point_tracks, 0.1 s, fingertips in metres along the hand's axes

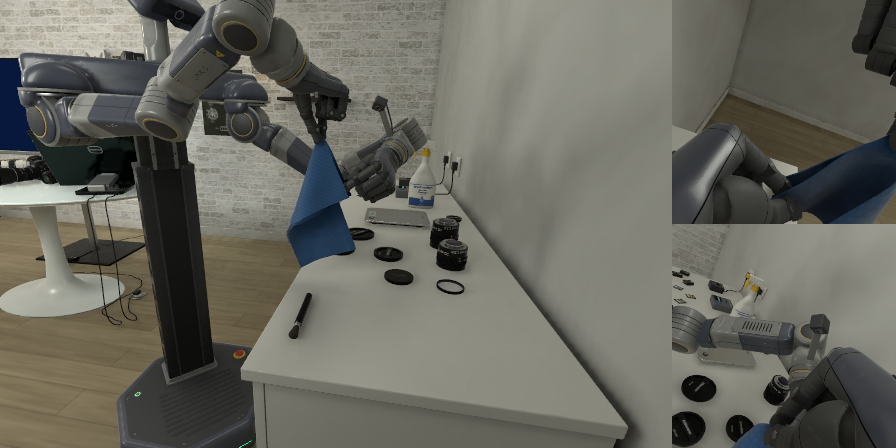R -28 -165 598, 8 75 66, 67 -53 52, 0, tips 16 39 126, 17 51 126, 6 45 63, -10 43 56, -22 42 51. L 11 -65 627, -84 54 -3, -23 -31 92, 0, tips 15 -41 126, 17 -54 126, 7 -44 67, -9 -40 60, -21 -39 54. Camera 346, 3 -95 -31
0: (311.3, 62.9, 0.518)
1: (316.2, 135.1, 0.592)
2: (323.7, 130.8, 0.603)
3 thumb: (0.016, 0.039, 0.126)
4 index: (0.017, 0.051, 0.126)
5 middle: (0.006, 0.045, 0.063)
6 ring: (-0.010, 0.043, 0.056)
7 little: (-0.022, 0.042, 0.051)
10: (392.7, 155.7, 0.631)
11: (339.3, 187.9, 0.636)
12: (341.9, 190.1, 0.618)
13 thumb: (0.015, -0.041, 0.126)
14 index: (0.017, -0.054, 0.126)
15 middle: (0.007, -0.044, 0.067)
16 ring: (-0.009, -0.040, 0.060)
17 little: (-0.021, -0.039, 0.054)

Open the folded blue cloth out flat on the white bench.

0: (311.2, 62.8, 0.518)
1: (316.0, 135.1, 0.592)
2: (323.7, 130.7, 0.603)
3 thumb: (0.018, 0.066, 0.115)
4 index: (0.021, 0.028, 0.115)
7 little: (-0.021, 0.041, 0.051)
10: (392.7, 155.8, 0.631)
11: (339.3, 187.9, 0.636)
12: (341.8, 190.1, 0.618)
13 thumb: (0.017, -0.068, 0.115)
14 index: (0.021, -0.028, 0.114)
15 middle: (0.007, -0.044, 0.064)
16 ring: (-0.010, -0.040, 0.058)
17 little: (-0.021, -0.040, 0.052)
